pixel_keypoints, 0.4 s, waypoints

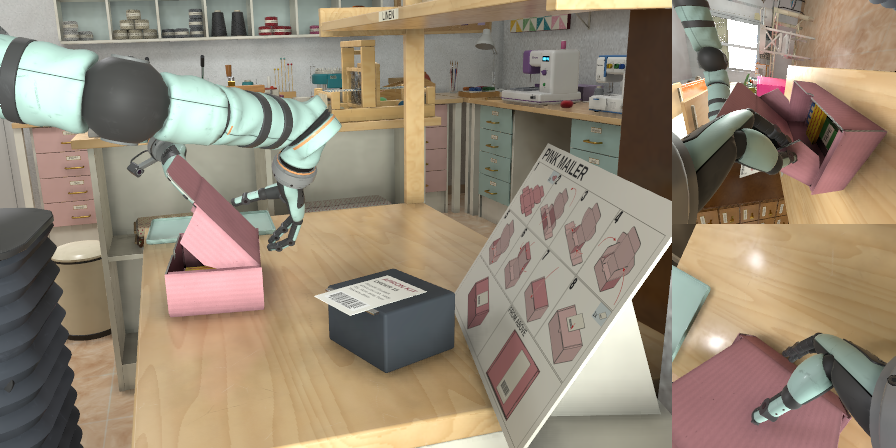R -125 -3 1027, -82 40 41, 57 69 44, 79, tips 13 -7 104, 18 85 106, 3 86 105. L -226 -35 1102, 63 77 14, -12 -8 99, 0, tips 12 -34 103, 18 -43 105, 3 -45 105. Base. Camera 1142, -3 -97 -26

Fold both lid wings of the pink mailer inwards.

R476459504397472503432534501t500501500i500501500m500500500 L321385500368467503367468499t501504500i500497500m500497500 B500500500
